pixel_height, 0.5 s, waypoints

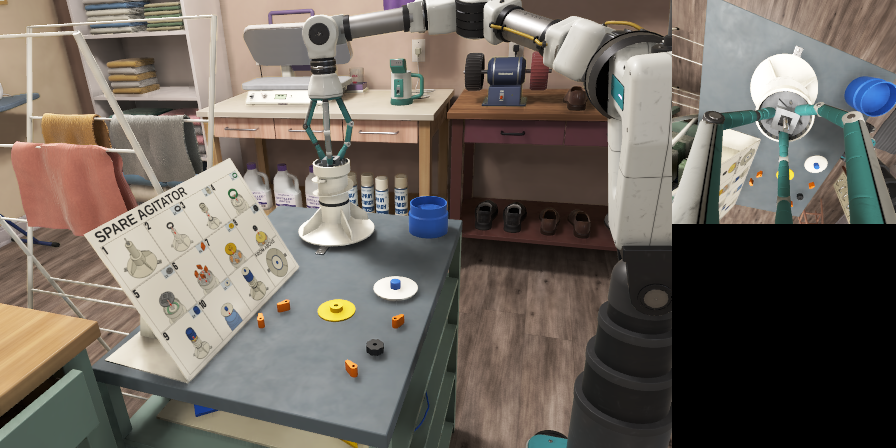R -39 377 1257, 1 100 -4, 86 -2 -51, 34, tips 0 -20 198, 22 12 199, -22 12 199. Base. Camera 586, -3 41 91, 100 7 0

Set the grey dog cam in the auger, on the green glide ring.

R329156209500500500508t500495500i504502500m496502500 B500500500
